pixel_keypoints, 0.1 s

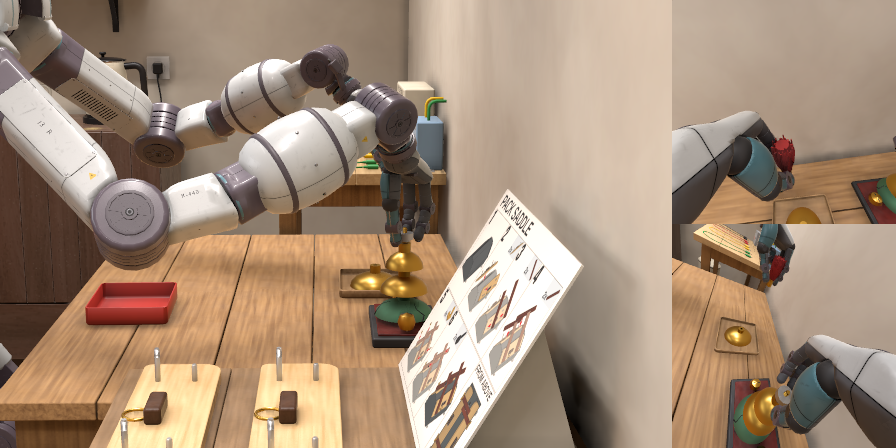R 121 15 1824, -2 98 21, 55 -17 82, 37, tips 22 29 154, 34 87 154, 9 87 155. L 114 -123 2107, 9 98 -19, -98 5 -20, 0, tips 23 -44 153, 24 -74 154, 9 -56 78. Base. Camera 590, 0 -98 -22

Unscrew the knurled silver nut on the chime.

R568410500555512506579508494t500503500i500498500m500497500 L548326500552410500558409500t503480493i503520492m500500500 B500500500
